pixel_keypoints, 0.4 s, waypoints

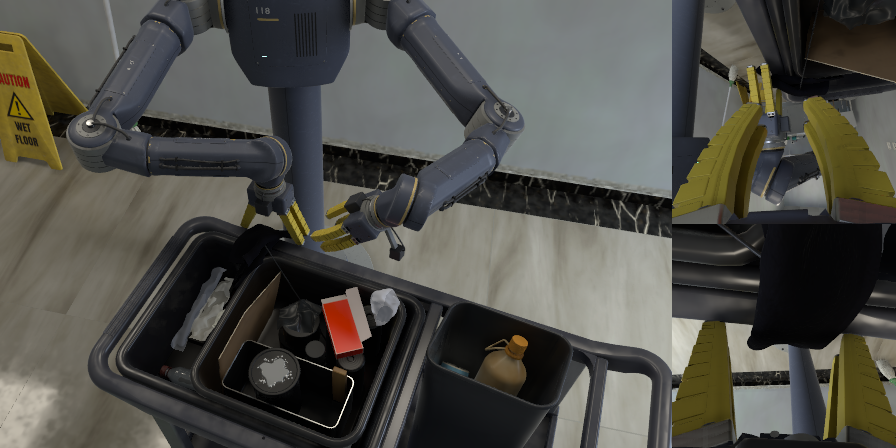R -143 15 1445, 0 63 78, -93 -29 23, 110. L -17 13 1264, -63 21 75, -45 69 -57, 44. Camera 2085, 0 -63 -78

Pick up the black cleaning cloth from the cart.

R435458500456516503422500497 L529488500484522501497494498
